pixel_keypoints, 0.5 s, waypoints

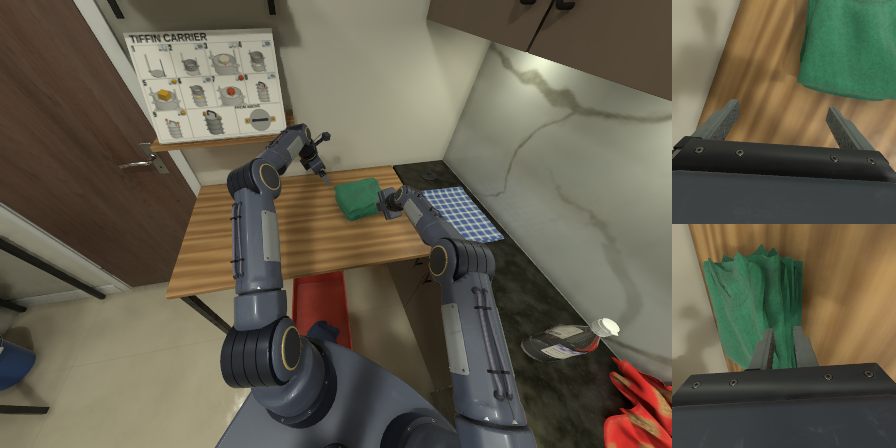R 175 -70 923, -25 5 97, 30 96 2, 23. L -62 -215 938, 29 34 90, 48 76 -44, 108. Base. Head 29 49. Camera 719, 0 -66 -75

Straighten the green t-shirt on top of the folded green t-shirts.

R555467505540466504543481504 B500500500 E501500
